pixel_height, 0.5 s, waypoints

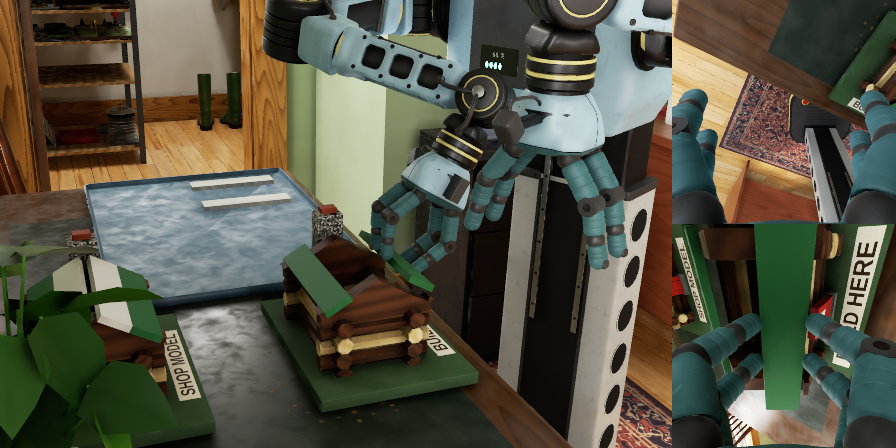R 85 400 969, -47 87 -17, 82 50 29, 32, tips 19 -24 131, 19 24 131, -19 23 131, -19 -25 131. L 198 272 720, 0 100 0, -72 0 69, 112, tips 19 66 131, 19 -66 131, -19 -66 131, -19 66 131. Base. Camera 527, 0 35 94, 100 -1 0

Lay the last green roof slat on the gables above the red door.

R394259116502498500485t500504499i500494499m500495499r500505499 L542229254 B500500500
